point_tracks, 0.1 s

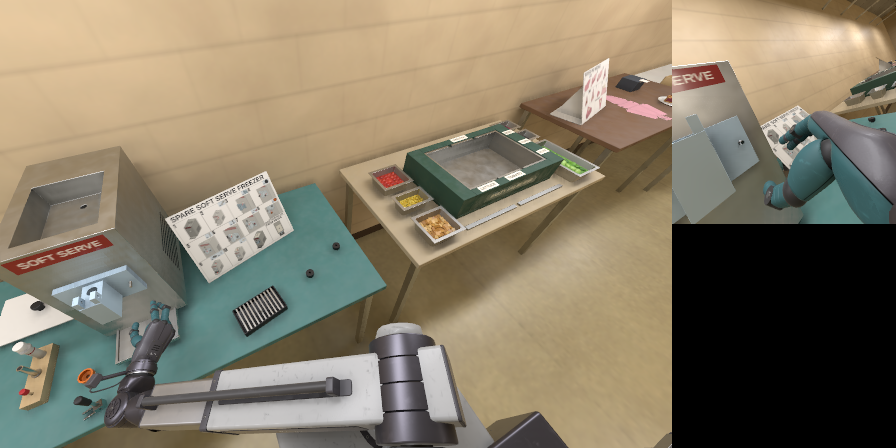R -536 260 748, -66 -35 67, 62 -75 23, 57, tips 15 13 122, 24 85 123, 6 85 123, -9 31 77, -18 32 70. Base. Head -26 48. Camera 961, 0 -66 -75
0: (153.8, 342.4, 0.668)
1: (134.3, 326.4, 0.740)
2: (155.7, 303.8, 0.757)
3: (0.015, 0.013, 0.122)
4: (0.024, 0.085, 0.123)
5: (0.006, 0.085, 0.123)
6: (-0.009, 0.031, 0.077)
7: (-0.018, 0.032, 0.070)
base: (0.000, 0.000, 0.000)
head: (-0.450, 0.846)

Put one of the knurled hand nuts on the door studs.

0: (165.9, 329.3, 0.695)
1: (147.5, 321.5, 0.769)
2: (165.2, 297.7, 0.789)
3: (0.015, 0.012, 0.122)
4: (0.024, 0.083, 0.123)
5: (0.006, 0.083, 0.123)
6: (-0.009, 0.032, 0.078)
7: (-0.018, 0.033, 0.071)
